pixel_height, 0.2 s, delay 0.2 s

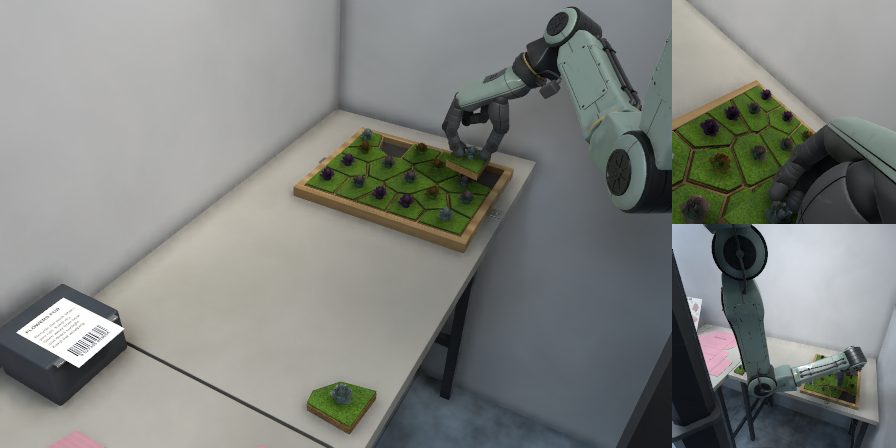R 264 571 1016, -1 100 0, -93 -1 38, 26, tips 19 33 149, 31 77 150, 8 77 150, -14 51 69. Base. Camera 671, 1 59 80, 100 -2 0

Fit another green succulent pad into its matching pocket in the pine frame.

R488144088500504499485t500506499i499496499m500497499r500500500
